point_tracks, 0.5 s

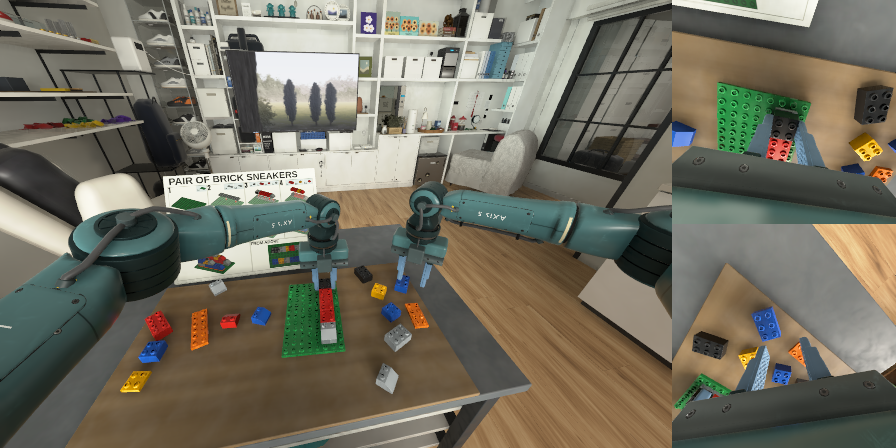R 187 131 552, 0 87 50, 89 22 -40, 44. L -29 153 575, 0 87 50, 99 -5 8, 30. Base. Camera 463, 0 -86 -50
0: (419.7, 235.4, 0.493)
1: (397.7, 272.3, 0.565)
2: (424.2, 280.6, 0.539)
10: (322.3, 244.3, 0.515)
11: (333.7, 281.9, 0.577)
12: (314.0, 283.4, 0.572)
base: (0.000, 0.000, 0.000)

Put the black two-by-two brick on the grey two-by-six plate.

0: (419.5, 235.3, 0.493)
1: (397.6, 272.3, 0.565)
2: (424.1, 280.5, 0.539)
10: (322.3, 248.8, 0.522)
11: (327.7, 285.8, 0.583)
12: (320.0, 286.4, 0.581)
